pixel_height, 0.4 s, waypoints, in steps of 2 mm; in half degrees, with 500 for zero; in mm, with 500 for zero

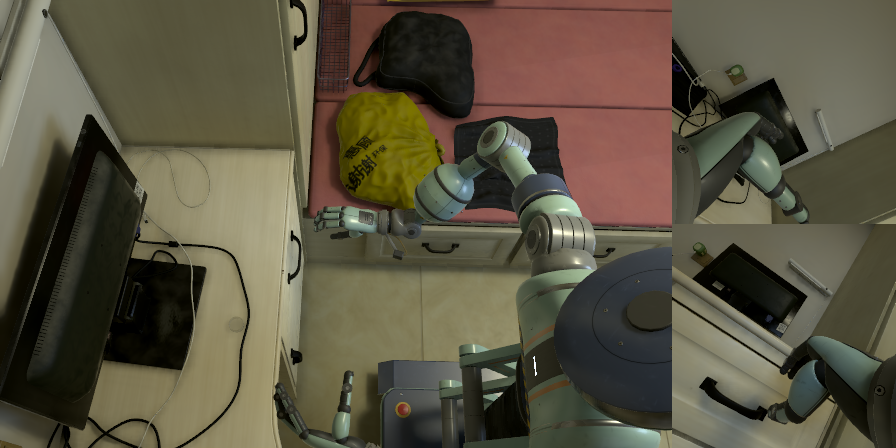R -30 1533 723, -76 65 4, -64 -76 6, 49, tips 15 15 125, 21 79 126, 4 80 126, -13 79 121. L -40 1102 235, -18 -17 97, 98 -5 17, 96, tips 15 12 123, 21 -106 124, 4 -106 125, -13 -107 122. Camera 2237, 0 90 44, 100 0 0

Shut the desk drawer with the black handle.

R335230355500500500532t500482500i500517500m500516500r500517500 L313383568
